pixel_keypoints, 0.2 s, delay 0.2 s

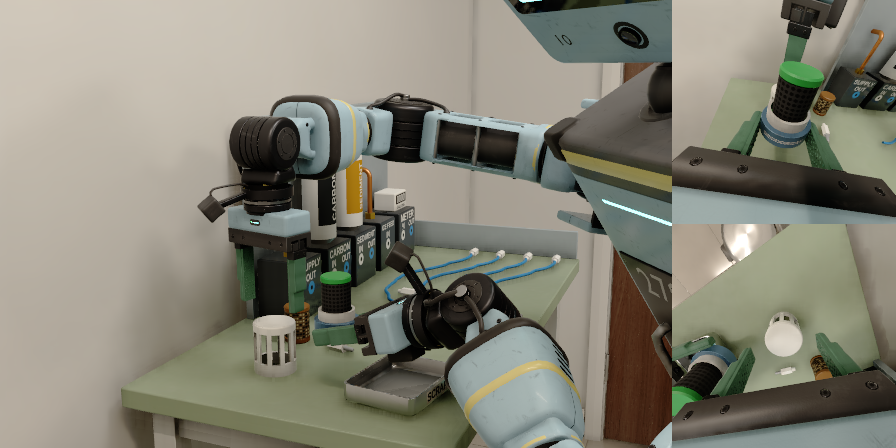R -87 98 1078, 2 98 20, -76 -11 65, 83. L 3 135 1021, -76 17 62, 60 -17 78, 57. Base. Camera 412, -1 -98 -20

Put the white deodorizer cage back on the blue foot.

R432488502462628503411608500 L578643500517646496486666504 B500500500
